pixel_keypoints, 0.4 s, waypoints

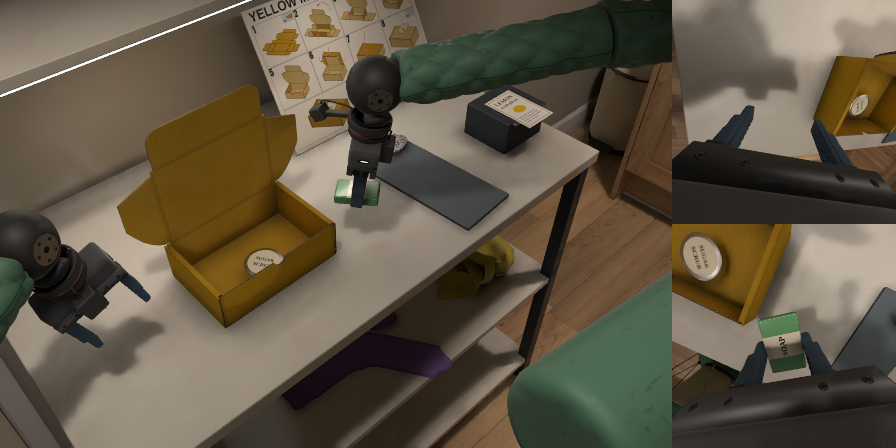R 39 -59 1121, -10 71 70, 14 -69 71, 47. L -313 132 942, 28 51 81, 69 -70 20, 80. Camera 841, -3 -72 -69

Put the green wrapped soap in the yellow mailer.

R428397446417497456436462451 L231580500
